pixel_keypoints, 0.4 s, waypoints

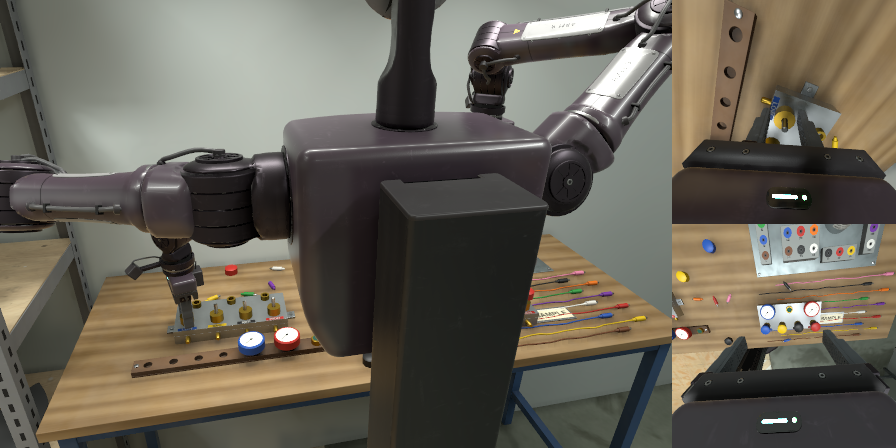R 316 -110 1021, -1 91 42, 98 -8 19, 110. L -331 205 1017, -1 90 43, -47 -38 80, 39. Base. Camera 673, 1 -91 -42

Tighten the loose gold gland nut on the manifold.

R648344500613427500666422500 L343566501339634482363638520 B500500500
